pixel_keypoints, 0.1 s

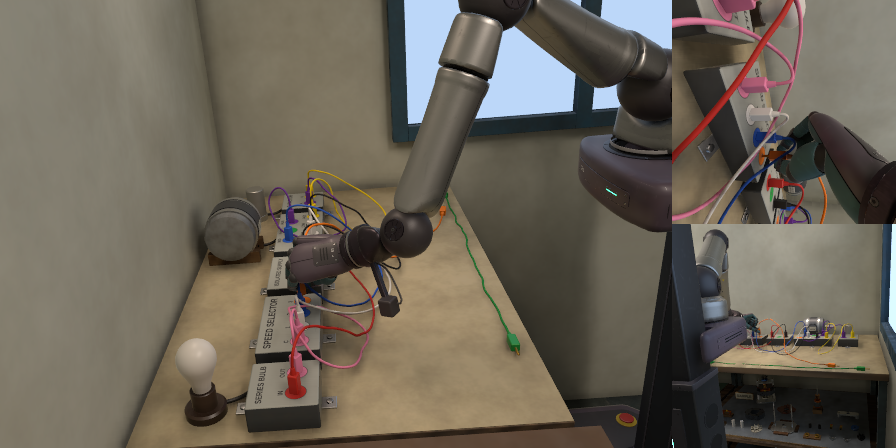R -59 103 1035, -26 37 89, -96 0 -29, 2, tips 13 34 125, 17 57 127, 7 45 62, -10 43 56, -22 42 51. Base. Camera 580, -8 -91 -40

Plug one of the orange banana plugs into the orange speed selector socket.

R482564504471596503461597504t504519494i502480492m500500500r500500500l500500500 B500500500
